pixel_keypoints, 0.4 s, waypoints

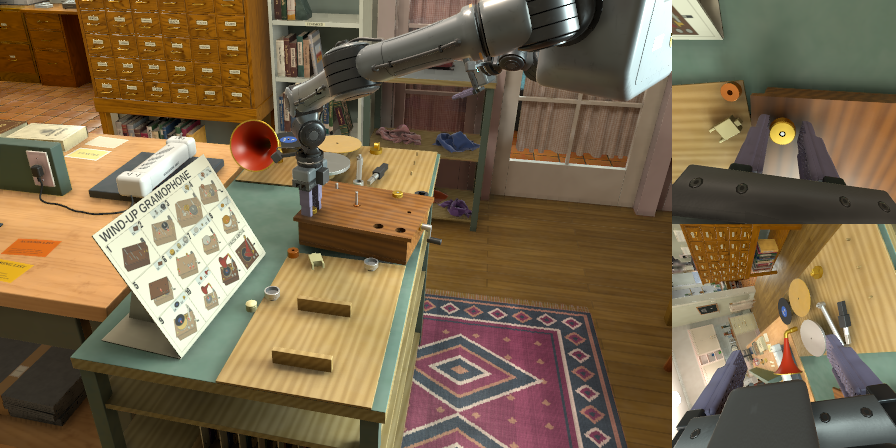R 333 -419 1682, -63 12 77, 40 90 19, 94. L -64 -42 1497, 1 87 49, 47 -43 77, 34. Base. Camera 798, -1 -87 -49

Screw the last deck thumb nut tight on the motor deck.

R648262500 L473410500471468501478481499 B500500500
